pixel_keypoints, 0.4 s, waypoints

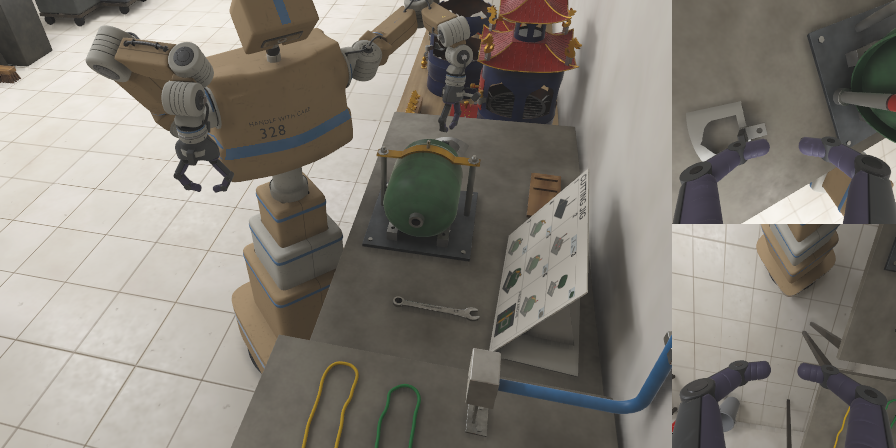R -289 -74 1228, 4 73 68, 99 6 -12, 26, tips 0 -21 130, 0 21 131. L 358 -297 1731, -4 89 46, -57 35 -74, 28, tips 0 23 130, 0 -22 131. Base. Camera 1066, -6 -75 -65

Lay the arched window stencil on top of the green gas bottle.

R361385500364449499381451500t500500500i500500500 L612317532606373544612359545t500500500i500500500 B500500500
